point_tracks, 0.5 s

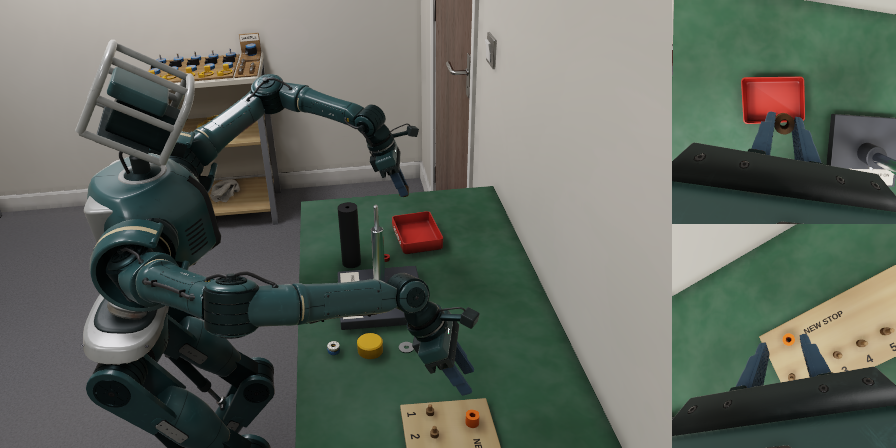R 235 279 1219, 54 77 33, -23 52 -82, 44. L 175 -93 1750, 44 79 44, -11 53 -84, 24. Base. Camera 1015, -8 -85 -52
0: (431.5, 329.1, 1.179)
1: (465.6, 364.3, 1.245)
2: (462.9, 389.2, 1.192)
10: (383.5, 149.0, 1.698)
11: (401.9, 191.5, 1.731)
12: (402.3, 183.3, 1.769)
base: (0.000, 0.000, 0.000)

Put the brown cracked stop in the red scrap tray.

0: (431.0, 329.2, 1.179)
1: (465.4, 364.3, 1.245)
2: (462.7, 389.2, 1.192)
10: (396.9, 177.1, 1.756)
11: (415.0, 213.6, 1.808)
12: (413.5, 209.9, 1.825)
